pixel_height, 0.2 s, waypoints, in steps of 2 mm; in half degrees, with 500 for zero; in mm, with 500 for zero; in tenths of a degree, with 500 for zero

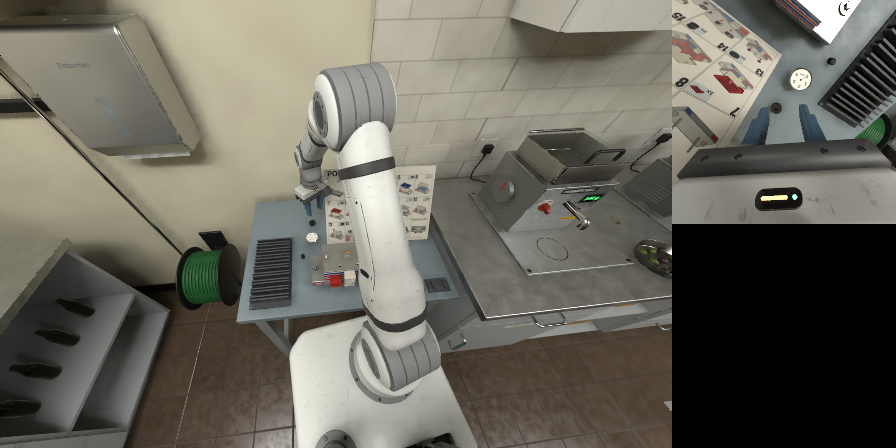R -80 606 573, 0 100 -1, -72 -1 -69, 40. Base. Camera 1620, 0 77 64, 100 0 0

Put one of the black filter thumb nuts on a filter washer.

R313208507501501500500 B519500499
